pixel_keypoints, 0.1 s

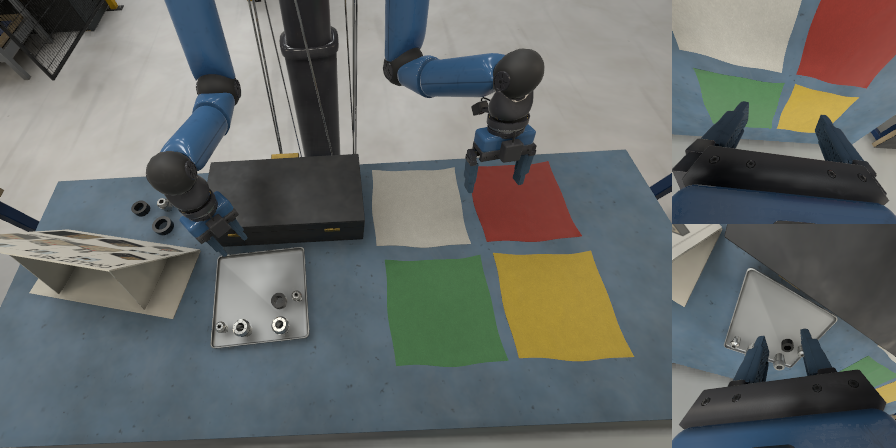R -241 41 700, 18 57 80, 70 -64 31, 46. L 344 -94 664, 18 71 69, 98 -16 -9, 94. Base. Camera 788, -4 -46 -89

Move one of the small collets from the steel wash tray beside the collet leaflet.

R387496477403556479423523484 L667360500
